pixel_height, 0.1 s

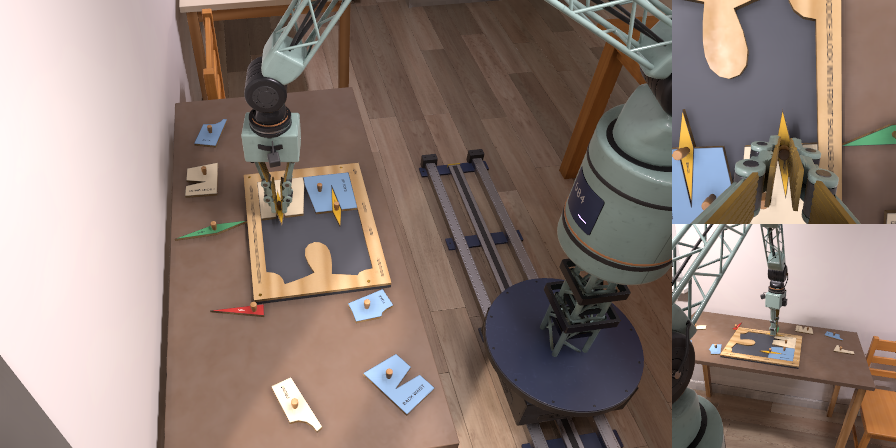R -135 1050 1035, 1 100 1, -100 1 2, 12. Camera 1123, 0 74 68, 100 0 0

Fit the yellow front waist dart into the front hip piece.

R278205059499500501496
